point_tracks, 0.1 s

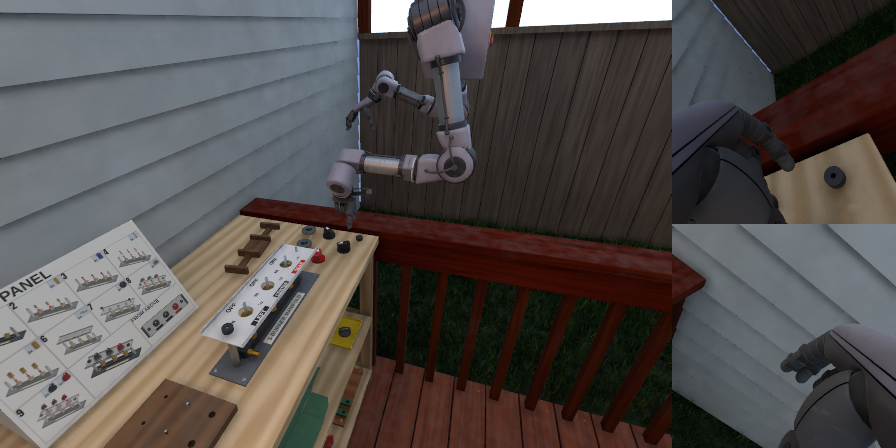R 111 -435 1578, 5 87 49, -93 -14 34, 96, tips 15 -12 123, 26 105 124, 5 106 125, -16 106 122, -40 102 103. L 49 -12 1198, 4 87 49, -12 49 -86, 29, tips 15 -16 124, 23 -77 126, 5 -44 74, -11 -40 66, -27 -38 60. Base. Camera 686, -4 -87 -49
0: (359.2, 99.2, 1.519)
1: (371.9, 127.5, 1.558)
2: (347.5, 126.4, 1.597)
3: (0.015, -0.012, 0.123)
4: (0.026, 0.105, 0.124)
5: (0.005, 0.106, 0.125)
6: (-0.016, 0.106, 0.122)
7: (-0.040, 0.102, 0.103)
10: (348.5, 187.4, 1.139)
11: (348.7, 223.0, 1.177)
12: (349.8, 216.0, 1.220)
13: (0.015, -0.016, 0.124)
14: (0.023, -0.077, 0.126)
15: (0.005, -0.044, 0.074)
16: (-0.011, -0.040, 0.066)
17: (-0.027, -0.038, 0.060)
base: (0.000, 0.000, 0.000)

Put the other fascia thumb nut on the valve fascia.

0: (359.2, 99.2, 1.519)
1: (372.0, 127.5, 1.558)
2: (347.5, 126.4, 1.597)
10: (354.9, 191.8, 1.180)
11: (354.5, 226.1, 1.217)
12: (356.1, 219.2, 1.260)
15: (0.005, -0.043, 0.074)
16: (-0.012, -0.041, 0.065)
